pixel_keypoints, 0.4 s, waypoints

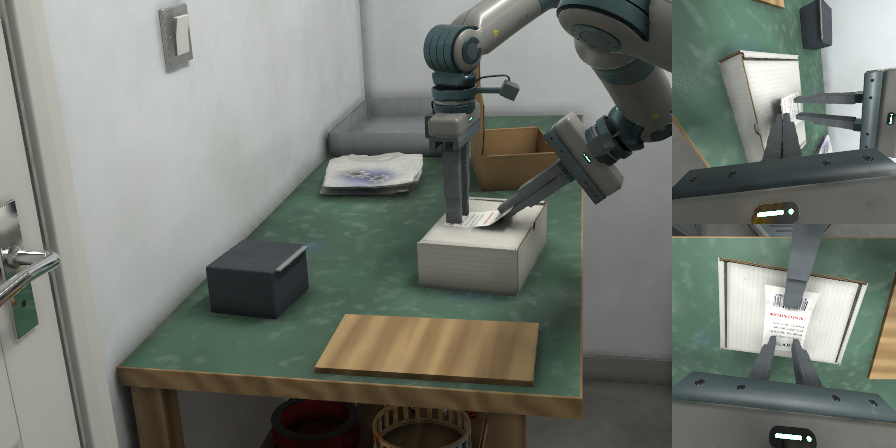R 194 -20 1430, 7 94 32, -39 32 -86, 30. L 269 -24 1394, -69 52 50, -61 -79 -2, 0. Base. Camera 543, -7 -94 -32

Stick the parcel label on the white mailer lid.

R618377502624479502615493502 L733412500667470500673482500 B500500500
